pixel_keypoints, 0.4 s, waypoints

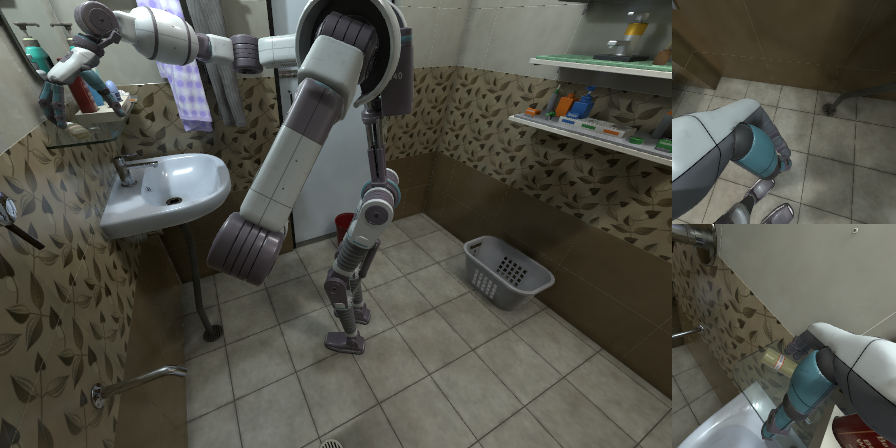R -699 -307 782, 2 83 56, -63 45 -64, 119, tips 21 -13 152, 30 129 154, 6 130 154. L -290 131 1137, 4 35 94, 43 -85 30, 0, tips 20 -48 153, 25 -64 155, 9 -55 85. Base. Camera 1417, 1 -81 -59

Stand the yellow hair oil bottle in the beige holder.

R237283519 Lt501498499i500502499
